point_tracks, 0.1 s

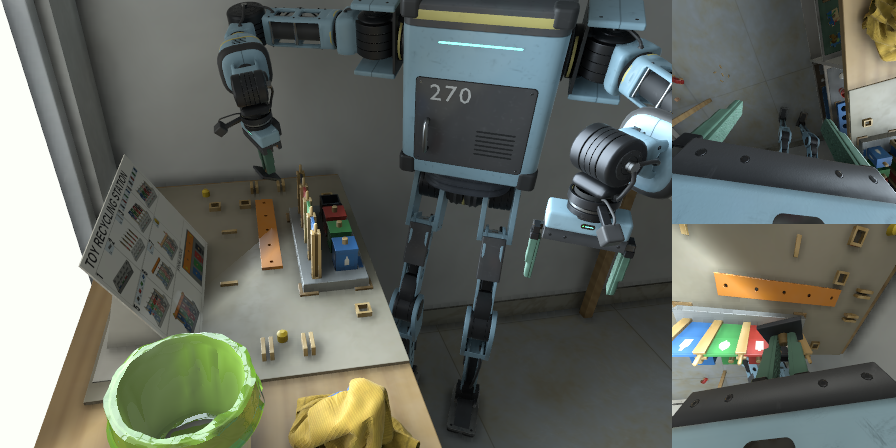R -162 -139 1247, 10 71 69, -53 -55 65, 12. L 365 82 812, 0 84 54, -94 -19 29, 110. Base. Camera 771, 1 -84 -54
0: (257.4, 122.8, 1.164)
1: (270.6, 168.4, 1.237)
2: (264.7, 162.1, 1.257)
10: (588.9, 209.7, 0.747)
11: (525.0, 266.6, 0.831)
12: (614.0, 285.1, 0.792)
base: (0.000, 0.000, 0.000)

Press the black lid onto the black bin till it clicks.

0: (276.2, 122.4, 1.154)
1: (287.0, 164.3, 1.240)
2: (281.3, 160.6, 1.250)
10: (589.1, 209.6, 0.747)
11: (525.1, 266.4, 0.831)
12: (614.1, 285.0, 0.792)
